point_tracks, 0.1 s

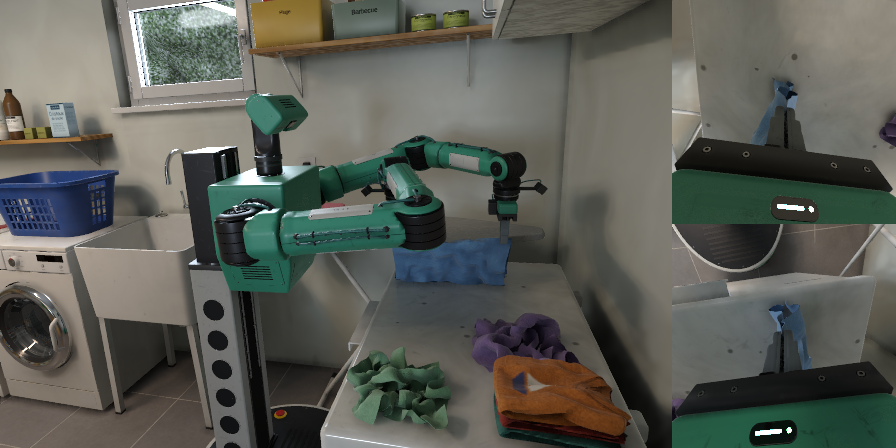R 185 40 1362, 9 93 36, 22 -37 90, 2. L 471 42 1289, 8 94 34, -22 35 -91, 2. Base. Camera 551, -6 -96 -26
0: (395.8, 198.2, 1.319)
1: (397.0, 238.0, 1.352)
2: (397.8, 235.0, 1.372)
10: (505.0, 197.2, 1.248)
11: (503.3, 239.5, 1.279)
12: (502.4, 236.6, 1.299)
base: (0.000, 0.000, 0.000)

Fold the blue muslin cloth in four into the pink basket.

0: (395.0, 205.8, 1.299)
1: (396.5, 244.7, 1.342)
2: (397.2, 241.2, 1.360)
10: (506.0, 205.3, 1.228)
11: (503.7, 246.7, 1.269)
12: (502.9, 243.3, 1.287)
